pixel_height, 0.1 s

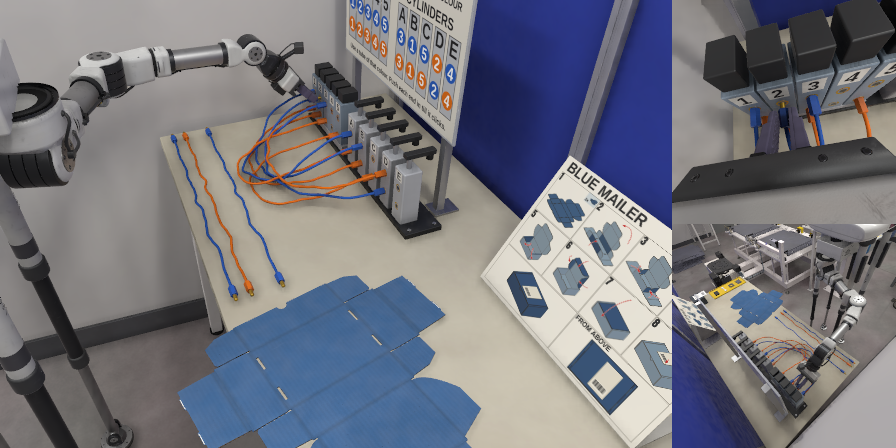R -68 731 1459, 65 71 28, 40 0 -92, 14. Base. Camera 847, 0 63 78, 100 0 0

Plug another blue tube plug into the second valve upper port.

R313094117500500500486 B500500500
